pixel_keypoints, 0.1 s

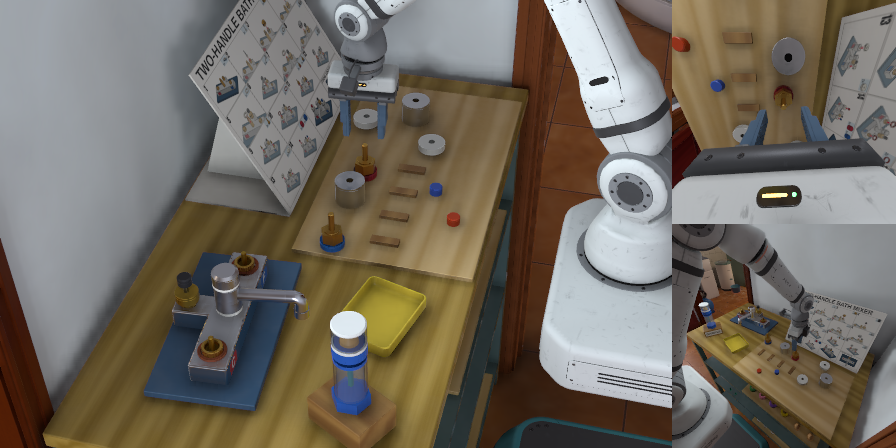R 48 -161 1903, 3 75 66, -98 -10 16, 48. Camera 1230, -3 -76 -65

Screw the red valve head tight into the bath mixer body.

R526291510547380510508375510
